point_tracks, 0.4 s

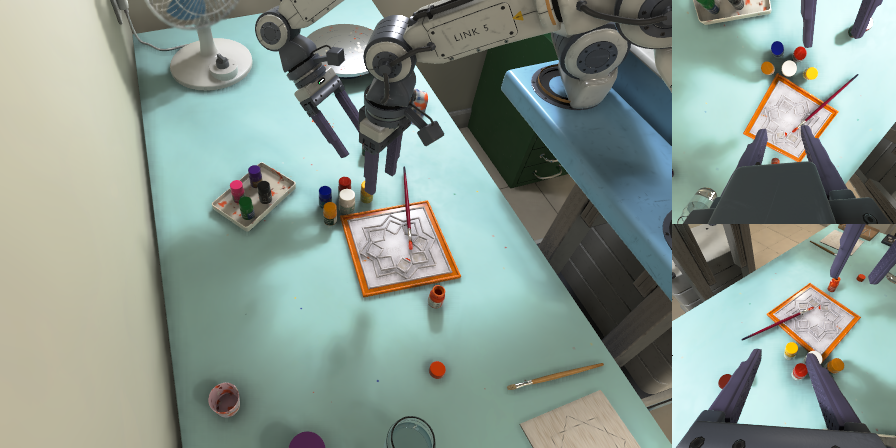R 33 -161 962, 55 76 33, -59 64 -49, 59. L 75 -78 835, 1 60 80, 65 -61 45, 45. Camera 793, 0 -60 -80
0: (316.7, 86.8, 0.922)
1: (363.4, 128.6, 0.981)
2: (339.8, 151.6, 0.943)
10: (385.2, 121.8, 0.739)
11: (391.3, 165.7, 0.850)
12: (367.8, 187.5, 0.820)

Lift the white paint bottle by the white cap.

0: (294.7, 103.1, 0.946)
1: (342.2, 149.3, 0.965)
2: (311.0, 166.6, 0.937)
10: (360.2, 116.2, 0.792)
11: (371.6, 161.7, 0.898)
12: (342.9, 175.2, 0.878)
